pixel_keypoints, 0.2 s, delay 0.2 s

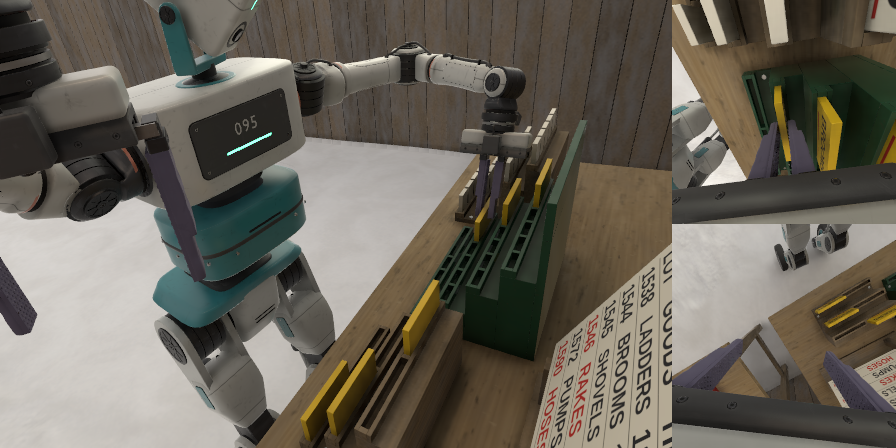R -188 53 369, 13 85 52, 93 -28 22, 128. L 317 -27 933, -6 97 25, 85 18 -50, 14. Base. Camera 612, -13 -85 -52

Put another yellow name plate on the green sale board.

R209396500 L656392496658480493637475498
